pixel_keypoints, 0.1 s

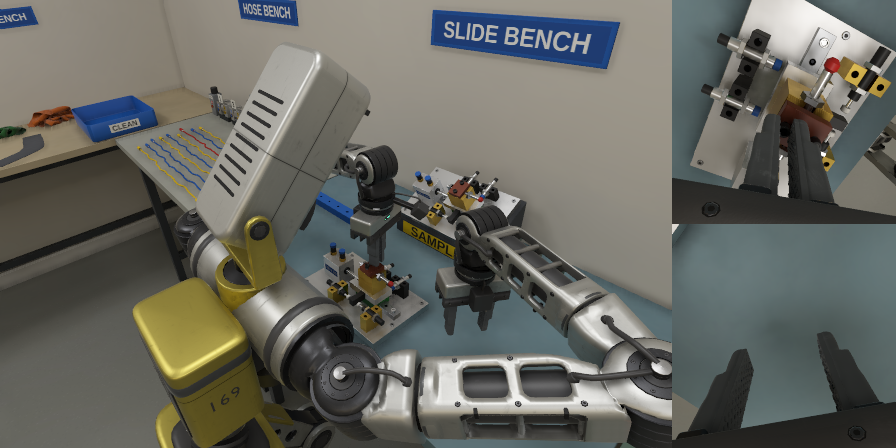R 232 179 739, 6 83 56, 99 -12 6, 50. L 84 69 851, 6 83 55, -61 46 -64, 8. Base. Camera 659, -6 -83 -55

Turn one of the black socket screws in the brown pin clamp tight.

R636572500 L539474500533557494545540505 B500500500
